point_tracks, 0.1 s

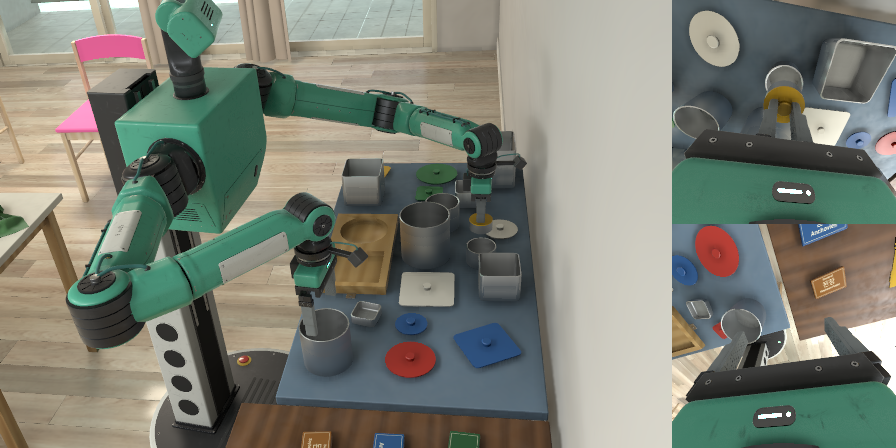R -28 162 1365, 9 84 54, -28 54 -79, 110. L 365 -23 1801, 9 83 54, -20 55 -81, 18. Base. Camera 1131, -9 -84 -54
0: (313.6, 256.6, 1.301)
1: (330.0, 286.9, 1.417)
2: (309.8, 330.1, 1.314)
10: (480.8, 172.3, 1.736)
11: (479.7, 218.0, 1.786)
12: (480.2, 209.9, 1.816)
base: (0.000, 0.000, 0.000)

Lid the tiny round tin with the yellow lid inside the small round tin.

0: (313.7, 256.5, 1.301)
1: (330.0, 286.8, 1.417)
2: (309.9, 330.0, 1.314)
10: (480.9, 180.1, 1.747)
11: (480.1, 223.4, 1.803)
12: (480.3, 219.1, 1.819)
